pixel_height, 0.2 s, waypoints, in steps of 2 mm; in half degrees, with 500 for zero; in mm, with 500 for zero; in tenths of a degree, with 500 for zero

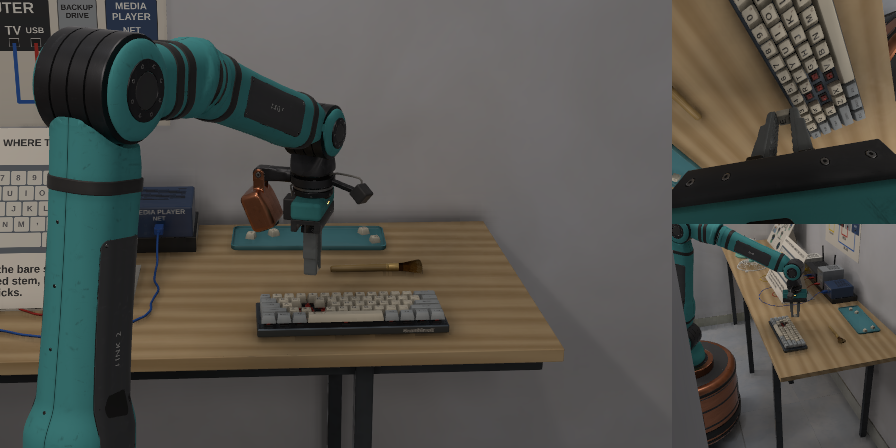R -29 649 1683, 0 100 1, -20 1 -98, 17. Base. Camera 1486, 0 33 95, 100 -1 0

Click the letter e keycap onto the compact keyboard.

R307278414499469500495 B500500501
